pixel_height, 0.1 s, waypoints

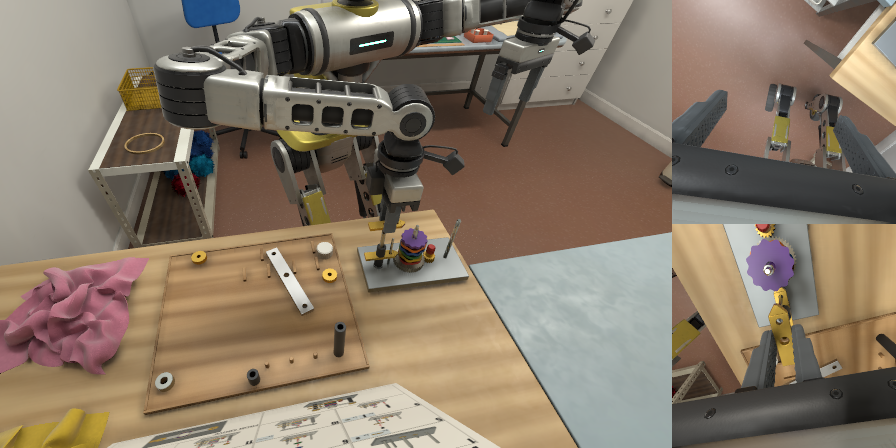R 104 429 439, 0 100 0, 16 0 -99, 17. L 371 316 692, 0 100 0, -84 0 -55, 110. Base. Camera 571, 2 71 71, 100 -2 0

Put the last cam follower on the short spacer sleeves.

R386223136500502500483 B500500500
